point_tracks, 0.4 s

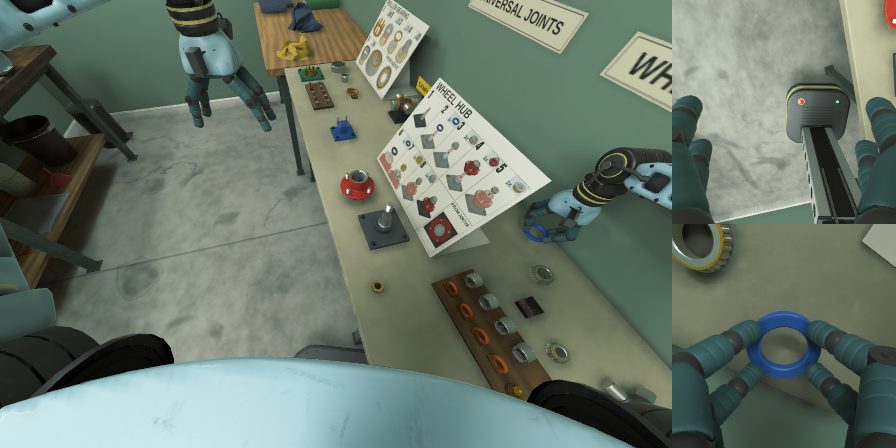R 546 14 599, 0 55 84, -71 -59 38, 32, tips 19 -24 131, 19 24 131, -19 25 131, -19 -25 131. L -196 -207 435, 0 55 83, 100 8 -5, 112, tips 19 66 131, 19 -66 131, -19 -66 131, -19 66 131. Base. Head 5 57. Camera 573, 0 -55 -84
0: (580.5, 200.1, 0.498)
1: (549.7, 234.3, 0.589)
2: (529.2, 222.8, 0.609)
3: (0.019, -0.024, 0.131)
4: (0.019, 0.024, 0.131)
5: (-0.019, 0.025, 0.131)
6: (-0.019, -0.025, 0.131)
10: (203.6, 39.9, 0.335)
11: (267.1, 118.0, 0.431)
12: (201.1, 114.3, 0.438)
13: (0.019, 0.066, 0.131)
14: (0.019, -0.066, 0.131)
15: (-0.019, -0.066, 0.131)
16: (-0.019, 0.066, 0.131)
base: (0.000, 0.000, 0.000)
head: (0.096, 0.987)

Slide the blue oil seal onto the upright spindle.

0: (650.5, 150.9, 0.387)
1: (595.6, 200.0, 0.481)
2: (575.9, 192.4, 0.493)
3: (0.018, -0.011, 0.127)
4: (0.019, 0.006, 0.124)
5: (-0.019, 0.005, 0.124)
6: (-0.019, -0.006, 0.125)
10: (202.9, 39.9, 0.334)
11: (266.8, 118.1, 0.431)
12: (200.8, 114.4, 0.438)
